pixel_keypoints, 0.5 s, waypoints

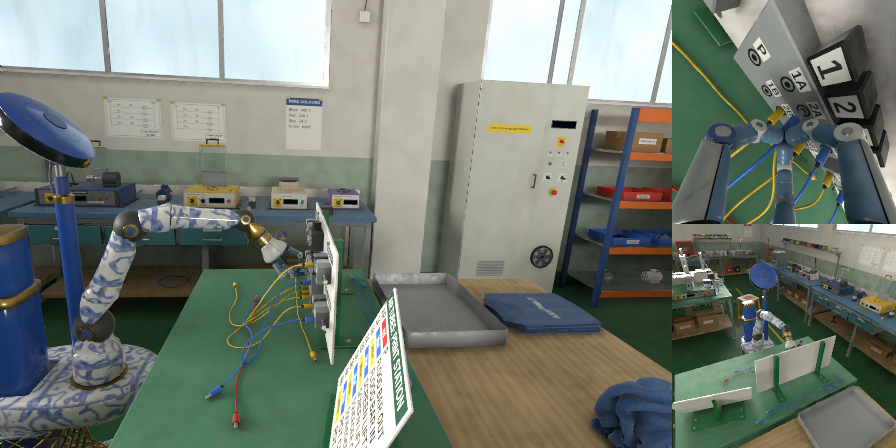R -132 168 1379, 66 71 23, 44 -12 -89, 5, tips 0 -10 133, 9 5 131, -9 6 133. Base. Camera 647, 4 -97 -24

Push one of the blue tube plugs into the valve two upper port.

R439536500462573497463573504t500503498i500500500m503497497
